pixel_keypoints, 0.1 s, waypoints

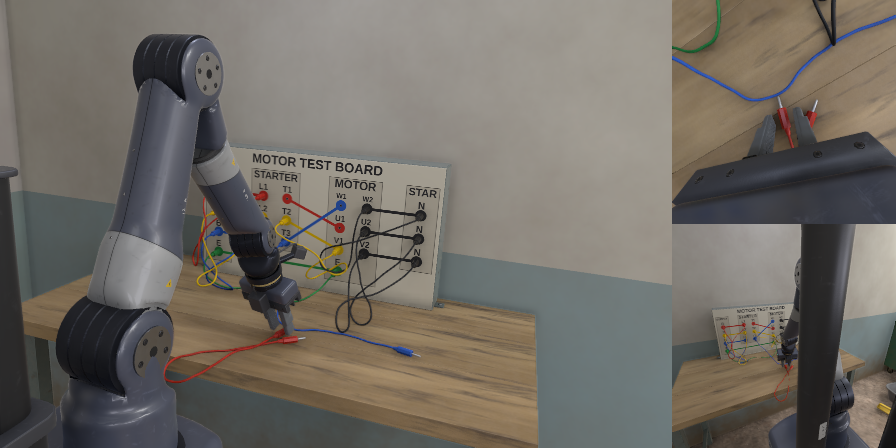R -111 205 1096, 17 81 56, 83 18 -53, 28. Base. Camera 503, 5 -97 -25

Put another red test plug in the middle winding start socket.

R430590503 B501500500
